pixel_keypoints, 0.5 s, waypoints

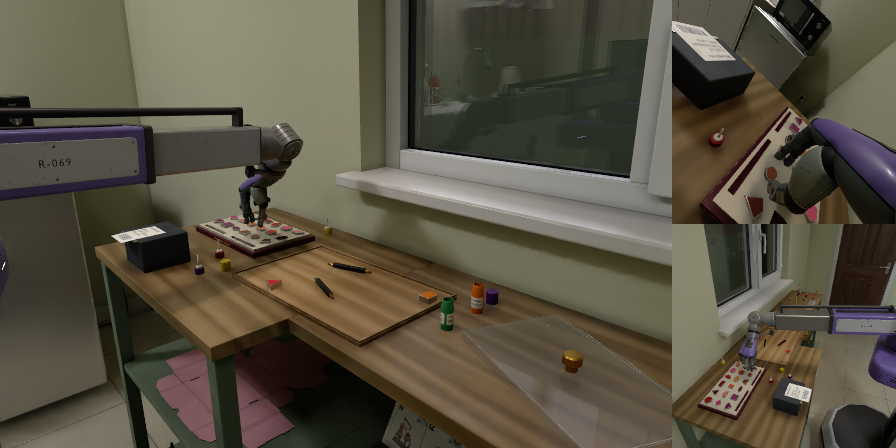R -200 -10 1274, 2 95 32, -71 -21 67, 27, tips 15 26 123, 24 68 123, 6 68 123, -9 31 78, -18 32 70. Base. Camera 429, -3 -96 -29

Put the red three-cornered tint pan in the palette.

R426450336435536342423529339t500500500i500500500m500500500r500500500l500500501
